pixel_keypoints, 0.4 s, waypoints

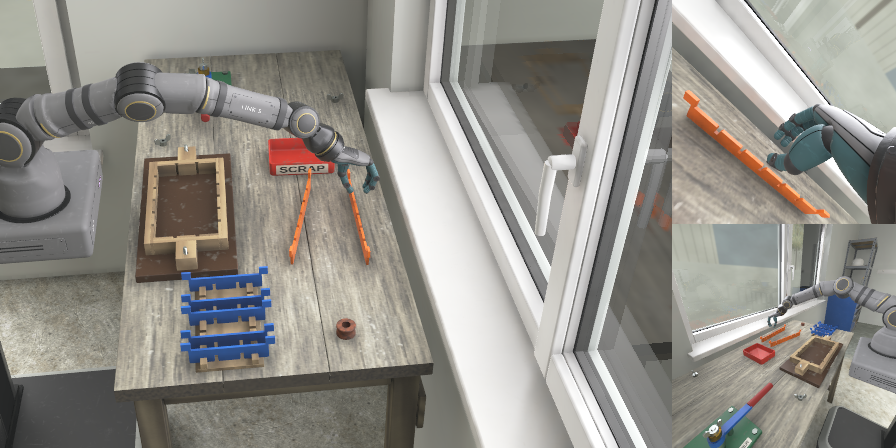R 46 -77 1882, 7 79 61, 99 -13 5, 20, tips 12 23 104, 20 56 105, 5 55 106. Base. Camera 1151, 1 -80 -60

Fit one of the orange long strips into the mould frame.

R515410517509482516530477517t500500500i500500500m500500500
